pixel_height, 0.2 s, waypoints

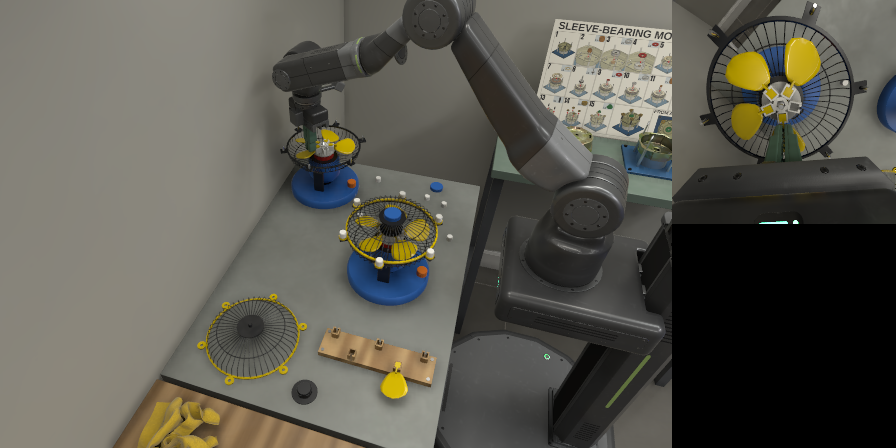R -78 703 1025, 1 100 -2, 57 -2 -82, 2. Base. Camera 862, -1 69 72, 100 2 0

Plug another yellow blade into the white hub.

R310145159500500500511 B500500500
